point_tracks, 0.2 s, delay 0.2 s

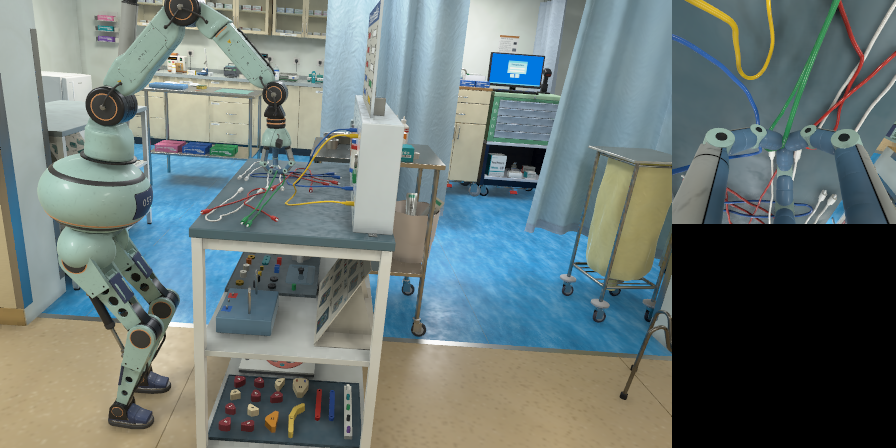R -189 -160 1628, -2 95 32, -95 -12 30, 2, tips 0 -10 132, 7 5 132, -7 5 132. Base. Camera 1336, 7 -94 -33
0: (275.4, 135.7, 1.590)
1: (279.3, 173.4, 1.625)
2: (272.9, 172.8, 1.632)
3: (0.000, -0.010, 0.132)
4: (0.007, 0.005, 0.132)
5: (-0.007, 0.005, 0.132)
base: (0.000, 0.000, 0.000)

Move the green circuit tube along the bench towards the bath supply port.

0: (276.2, 150.7, 1.627)
1: (278.4, 187.2, 1.664)
2: (272.7, 186.5, 1.668)
3: (0.000, -0.005, 0.128)
4: (0.000, 0.000, 0.126)
5: (-0.001, 0.001, 0.127)
